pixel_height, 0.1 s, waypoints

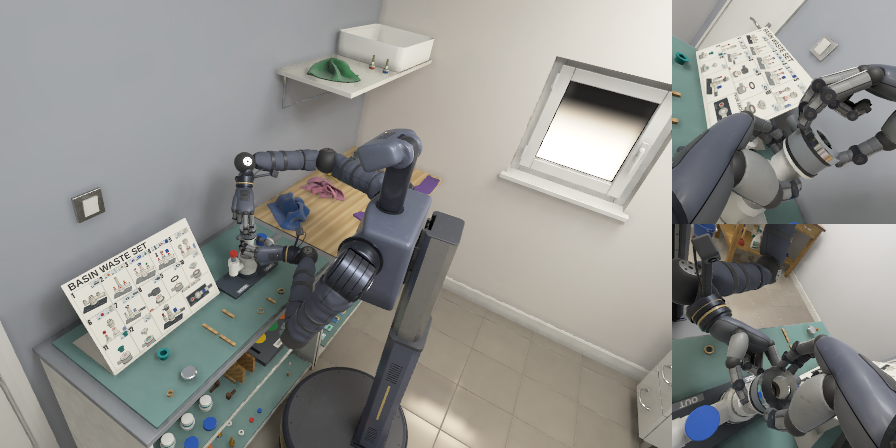R -184 885 1189, 0 100 0, 16 0 -99, 51, tips 15 14 125, 24 80 125, 6 80 125, -9 40 61, -20 39 55. L -178 946 1185, -74 9 67, 67 0 74, 36, tips 15 -22 124, 24 -73 125, 6 -73 125, -10 -43 56, -22 -42 51. Base. Camera 1131, 8 57 82, 99 -14 0

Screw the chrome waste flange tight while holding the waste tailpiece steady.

R247225245500559501486t501517498i499490499m500492499r500500498l500500498 L248240185500500500487t501483496i499510498m500508498r500501500l501502501 B500500501
